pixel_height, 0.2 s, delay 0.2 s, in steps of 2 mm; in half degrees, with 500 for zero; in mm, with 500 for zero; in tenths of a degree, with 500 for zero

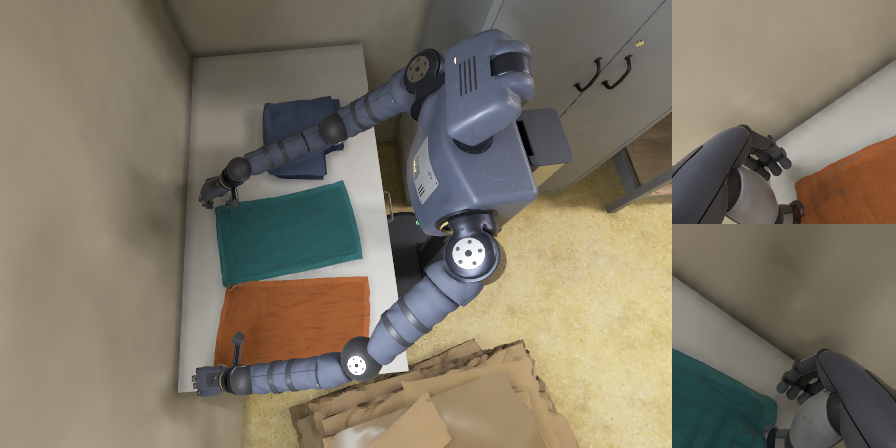R -424 1180 488, -8 100 -6, -99 -8 -9, 37, tips 15 21 124, 21 73 125, 4 73 125, -12 73 122, -28 75 109. L -380 1180 -41, -15 99 4, 98 15 9, 37, tips 15 -21 125, 21 -73 125, 4 -73 125, -12 -73 122, -28 -76 109. Base. Camera 2025, -2 94 33, 100 2 0

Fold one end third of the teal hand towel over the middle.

R223197444497498502501t500499500i500500500m500500500r499500500l500500500 L220364445503498503499t500500500i500500500m500500500r500500500l500501500 B500500500
